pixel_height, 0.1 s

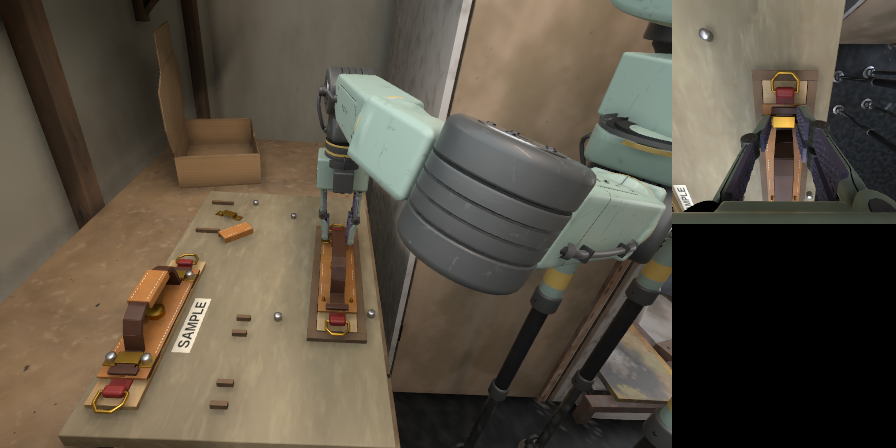R 27 373 570, 0 100 0, 100 0 0, 32. Base. Camera 436, 3 53 84, 100 -6 0

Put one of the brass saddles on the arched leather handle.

R337229063500500500511 B500500500
